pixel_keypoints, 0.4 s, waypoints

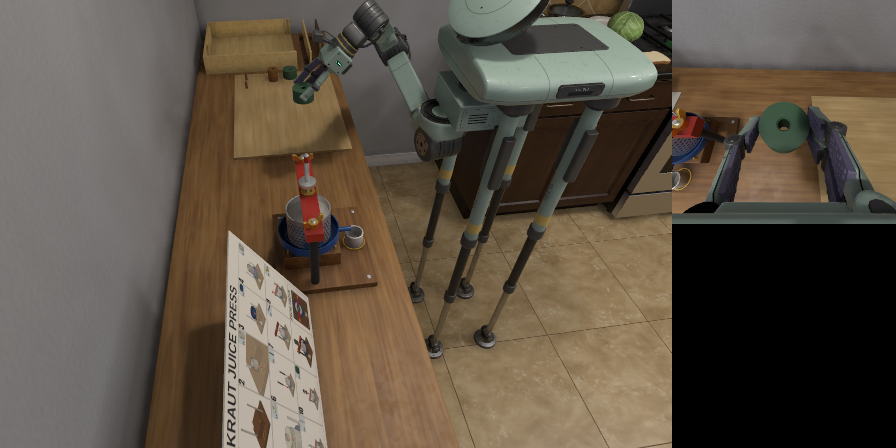R -85 -367 1203, -70 58 42, -17 -71 69, 57. Base. Camera 907, 1 -70 -71

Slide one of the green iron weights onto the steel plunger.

R502257389474326383464307378 B500500500
